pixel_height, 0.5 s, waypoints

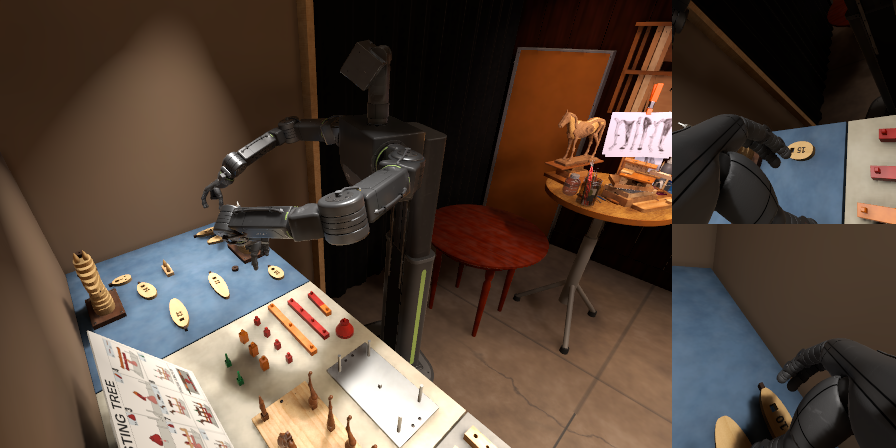R -504 635 1234, -7 96 -28, -95 2 31, 55, tips 12 6 105, 20 73 105, 6 73 105, -8 34 55, -18 33 50. L -227 587 805, 1 100 0, -17 0 -99, 55, tips 13 -5 104, 20 -73 105, 5 -73 105, -8 -34 55, -18 -33 50. Base. Camera 789, -1 51 86, 100 2 0

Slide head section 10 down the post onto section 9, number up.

R205225038499571502501t500500500i500500500m500500500r500500500l501500499 L259258202500500500501t500500500i500501500m500501500r500500500l500500500 B500500499
